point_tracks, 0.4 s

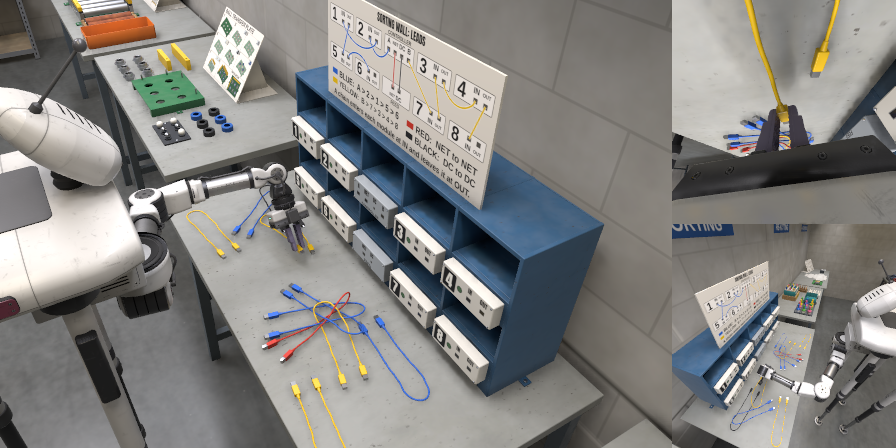R -113 64 1707, 29 94 21, 83 -35 43, 14. Base. Camera 1173, 0 -78 -62
0: (284.5, 206.4, 1.682)
1: (291.9, 246.6, 1.699)
2: (301.7, 242.4, 1.714)
base: (0.000, 0.000, 0.000)

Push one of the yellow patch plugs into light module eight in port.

0: (275.6, 185.2, 1.573)
1: (290.5, 225.9, 1.599)
2: (295.6, 222.6, 1.610)
